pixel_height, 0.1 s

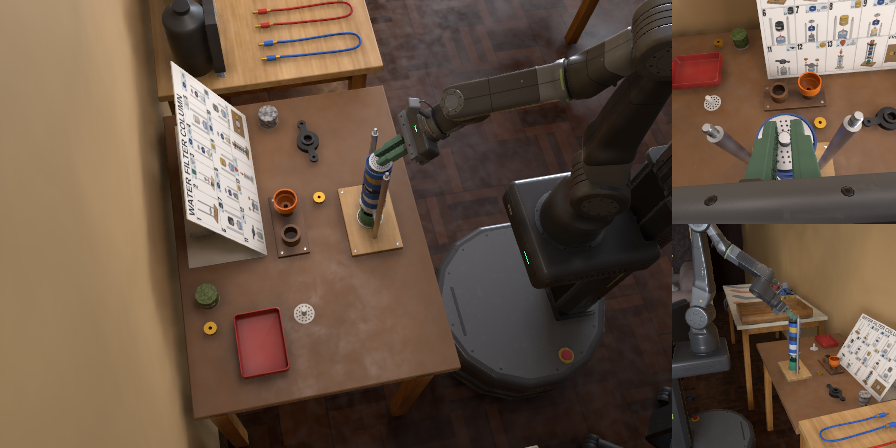R 134 1191 726, -72 68 -14, -19 0 98, 11. Base. Camera 1499, 3 90 43, 100 -3 0

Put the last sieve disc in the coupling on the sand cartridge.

R380157304500500500489 B500500500
